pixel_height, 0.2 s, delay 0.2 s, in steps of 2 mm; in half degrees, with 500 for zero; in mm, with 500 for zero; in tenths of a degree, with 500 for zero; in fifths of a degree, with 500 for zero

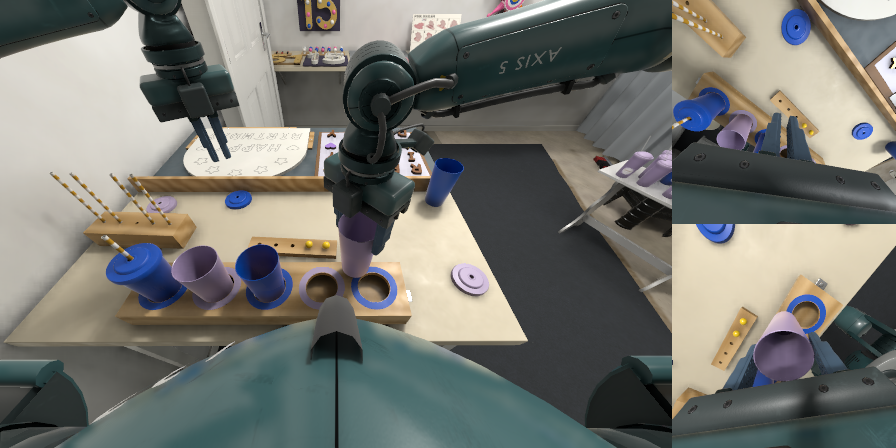R 38 278 231, 0 100 1, 70 1 -71, 67. L -208 212 362, 2 100 0, 86 -1 51, 10. Base. Head 0 48. Camera 1295, 0 74 67, 100 0 0

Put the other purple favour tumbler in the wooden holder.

R317249508500500501497 L218151542500500500500 B500500500 E501500
